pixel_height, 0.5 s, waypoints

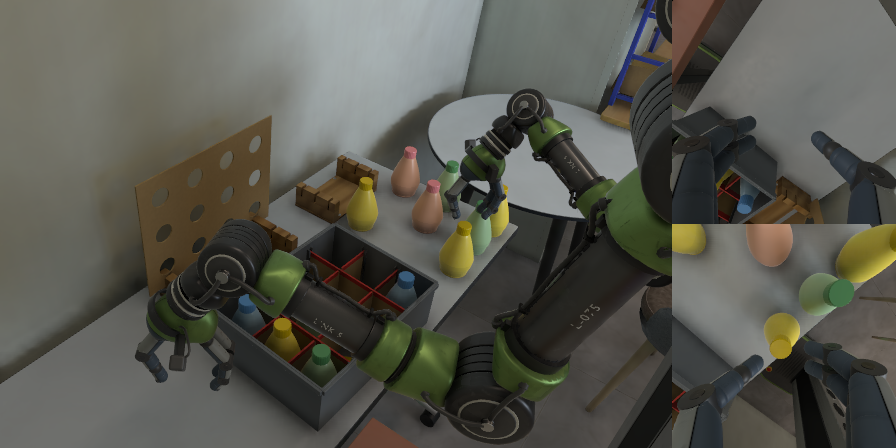R 339 734 1011, 0 100 0, 96 0 27, 44, tips 0 -31 145, 12 30 146, -12 29 146. L -152 712 546, 0 100 0, -100 0 -2, 60, tips 0 39 146, 12 -38 147, -12 -38 146. Base. Camera 898, 5 62 79, 100 -8 0

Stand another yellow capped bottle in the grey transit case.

R466224126500500500490t500507500i500492500m500493500 L188373186500500500501t500500500i500501501m500500501 B500500500
